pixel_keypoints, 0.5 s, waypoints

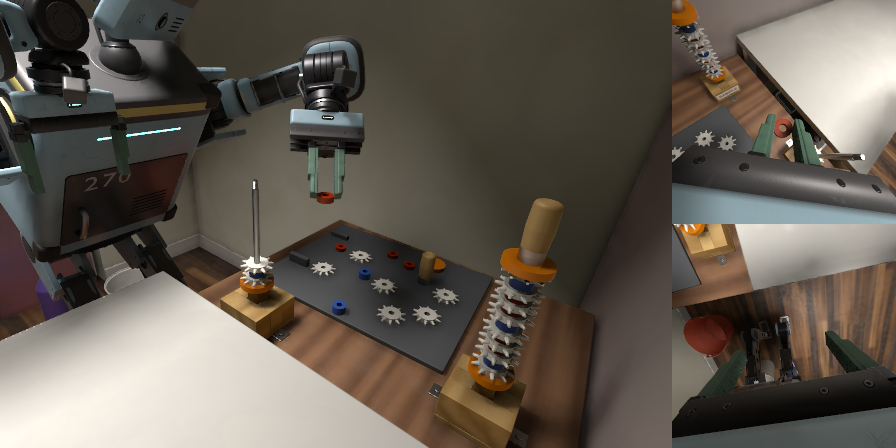R -387 -75 561, -7 90 43, -56 32 -76, 110. L -15 -51 536, 0 94 -34, -99 -4 -10, 24. Base. Camera 1208, 7 -90 -43

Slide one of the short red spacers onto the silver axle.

R229303500 L437297487420397489434398481
